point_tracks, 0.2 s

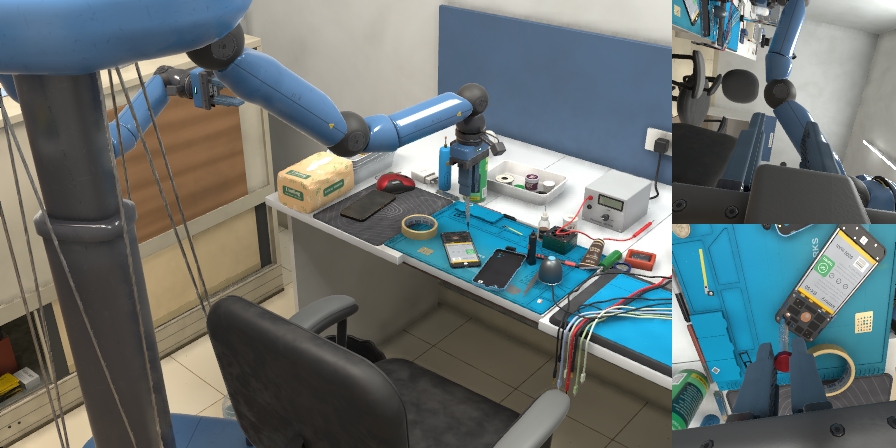R 316 -85 1948, 4 87 49, -67 39 -64, 16. L -241 -317 1981, 85 22 -47, -4 -87 -49, 35. Base. Camera 1774, -4 -87 -49
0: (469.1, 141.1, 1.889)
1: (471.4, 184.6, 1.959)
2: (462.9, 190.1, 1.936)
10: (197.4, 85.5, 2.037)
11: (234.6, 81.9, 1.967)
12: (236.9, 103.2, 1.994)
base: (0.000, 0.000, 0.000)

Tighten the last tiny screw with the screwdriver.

0: (468.9, 140.1, 1.893)
1: (467.6, 184.4, 1.960)
2: (466.4, 188.2, 1.943)
10: (197.4, 85.5, 2.037)
11: (234.5, 81.9, 1.967)
12: (236.8, 103.2, 1.994)
